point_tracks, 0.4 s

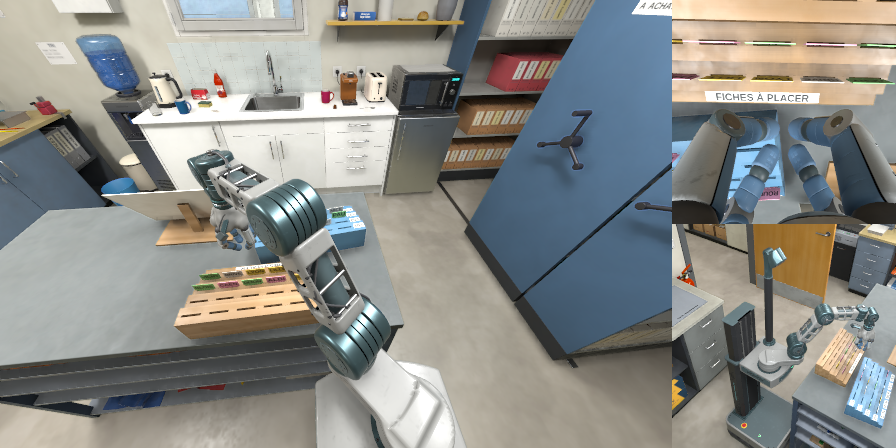R -288 55 708, 0 70 72, -80 -43 41, 21, tips 0 -20 158, 20 0 157, 0 20 158, -20 0 158. Base. Camera 703, 0 -71 -70
0: (229.8, 212.6, 0.622)
1: (246.6, 243.8, 0.700)
2: (238.3, 237.8, 0.716)
3: (0.000, -0.020, 0.158)
4: (0.020, 0.000, 0.157)
5: (0.000, 0.020, 0.158)
6: (-0.020, 0.000, 0.158)
base: (0.000, 0.000, 0.000)

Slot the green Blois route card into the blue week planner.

0: (190.8, 231.0, 0.574)
1: (213.2, 263.0, 0.650)
2: (205.4, 256.0, 0.667)
